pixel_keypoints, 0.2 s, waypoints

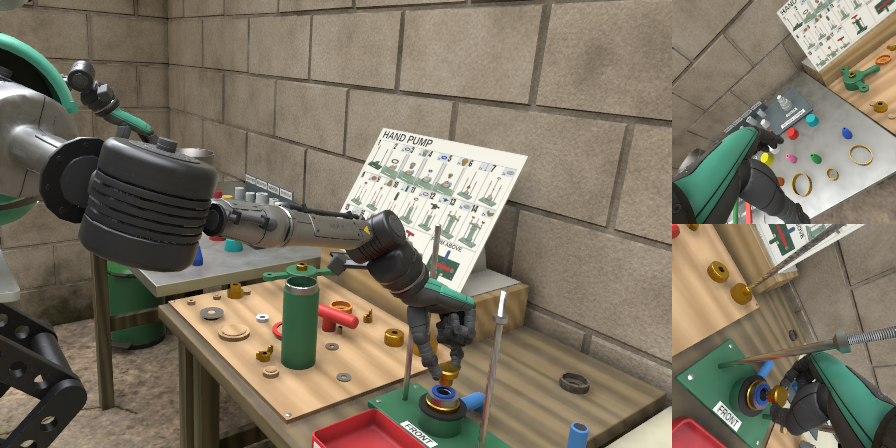R 154 199 803, 19 98 -5, 75 -11 66, 15, tips 15 26 124, 15 68 125, 6 45 63, -10 43 56, -22 41 51. L -455 -133 1308, -6 96 27, -81 11 -58, 96, tips 15 12 123, 21 -106 124, 4 -106 125, -12 -107 122, -28 -104 102. Camera 501, 6 -96 -27

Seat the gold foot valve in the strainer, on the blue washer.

R589591503601719509610713497t501510498i501490498m500500500r500500500l501499501 L300333500276414500327410500
